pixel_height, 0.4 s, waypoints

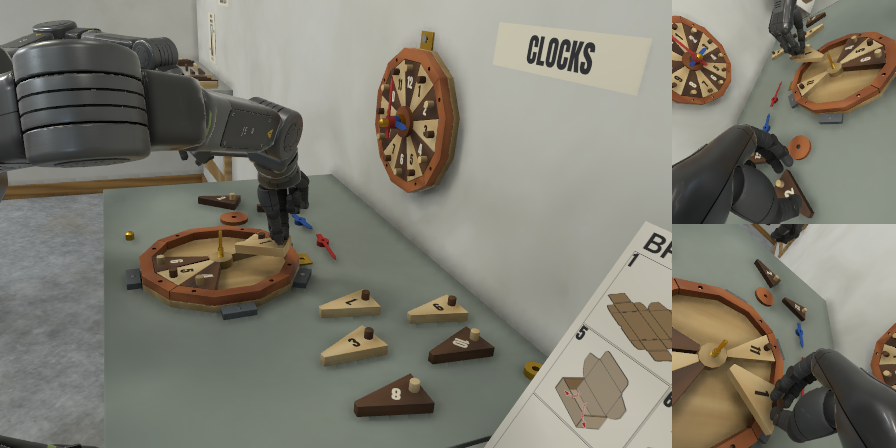R -74 369 816, 13 99 -3, -4 3 100, 4, tips 15 36 124, 24 55 125, 6 55 126, -10 43 57, -22 41 51. L -285 334 1115, 0 100 0, -88 0 48, 33, tips 15 -23 125, 24 -70 125, 6 -71 125, -10 -40 66, -21 -39 59. Base. Camera 455, 2 39 92, 100 -5 0

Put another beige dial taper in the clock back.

R280237076501502500496t500508498i499496499m500496498r500500500l500500501 L192155122500500500499t500500500i500500500m500500500r500500500l500500500 B500500500
